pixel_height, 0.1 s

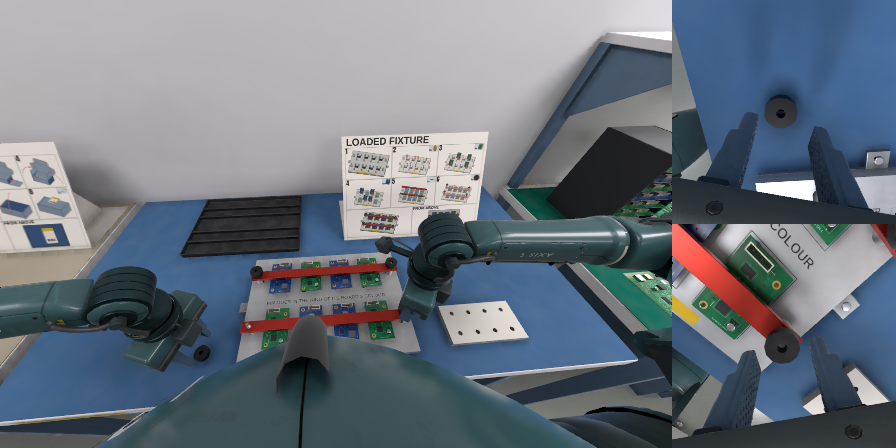R 152 449 204, 0 100 0, 46 0 89, 40. L -277 485 137, 0 100 0, 23 0 97, 42. Base. Camera 536, 0 72 70, 100 0 0

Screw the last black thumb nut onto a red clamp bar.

R408304087 L194347047500494501500 B500500500
